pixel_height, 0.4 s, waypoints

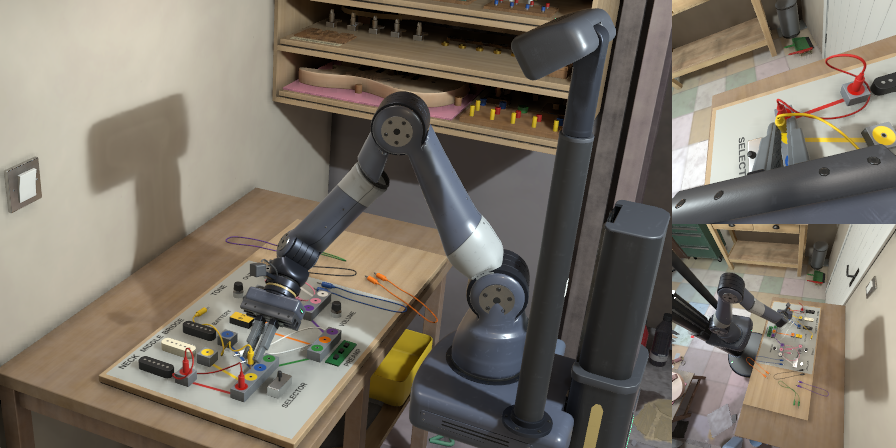R -106 951 1426, -33 63 -70, -90 0 43, 10. Base. Camera 1035, 2 43 90, 100 -5 0

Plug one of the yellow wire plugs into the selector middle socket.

R252356077500500500490 B500500500
